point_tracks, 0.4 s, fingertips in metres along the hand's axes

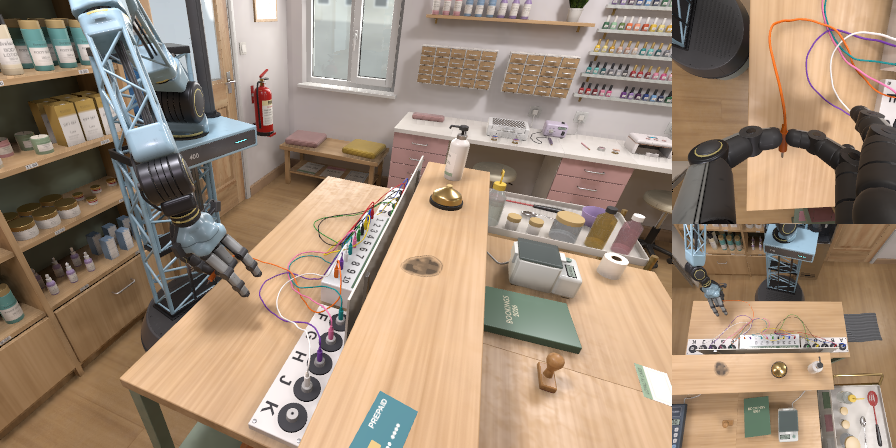R -292 119 866, 12 74 66, 94 14 -32, 3, tips 0 -14 157, 30 95 176, 0 12 160, -30 95 176. Camera 682, 4 -85 -52
0: (196.4, 236.5, 0.787)
1: (211.0, 271.1, 0.870)
2: (218.8, 272.8, 0.862)
3 thumb: (0.000, -0.014, 0.157)
4 index: (0.030, 0.095, 0.176)
5 middle: (0.000, 0.012, 0.160)
6 ring: (-0.030, 0.095, 0.176)

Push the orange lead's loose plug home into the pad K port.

0: (183.4, 270.0, 0.696)
1: (218.1, 295.7, 0.787)
2: (223.6, 298.6, 0.776)
3 thumb: (0.000, -0.007, 0.154)
5 middle: (0.000, 0.000, 0.153)
